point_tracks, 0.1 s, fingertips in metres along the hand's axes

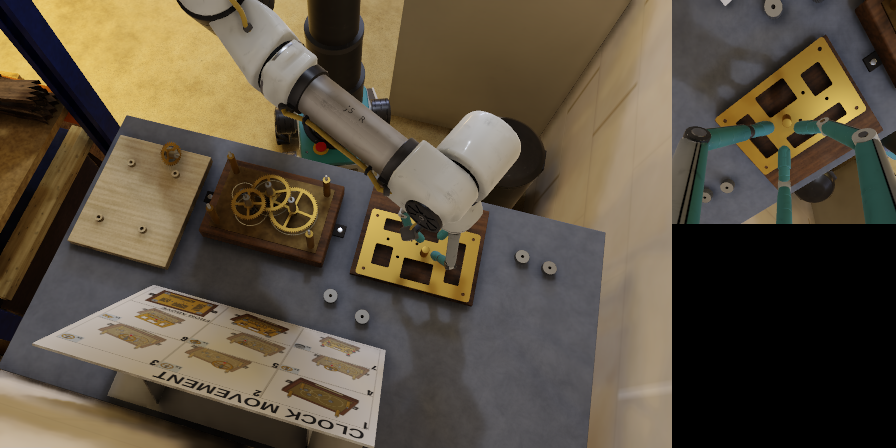R 160 30 857, 0 38 93, -14 -92 37, 27, tips 0 -20 199, 17 10 199, -17 10 199. Base. Camera 872, 0 -38 -93
0: (445.8, 212.8, 0.746)
1: (434.6, 254.6, 0.849)
2: (428.8, 228.3, 0.866)
3 thumb: (0.000, -0.020, 0.199)
4 index: (0.017, 0.010, 0.199)
5 middle: (-0.017, 0.010, 0.199)
base: (0.000, 0.000, 0.000)

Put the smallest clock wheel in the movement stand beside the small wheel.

0: (445.5, 213.4, 0.752)
1: (434.2, 255.5, 0.853)
2: (428.3, 229.4, 0.871)
5 middle: (-0.016, 0.010, 0.199)
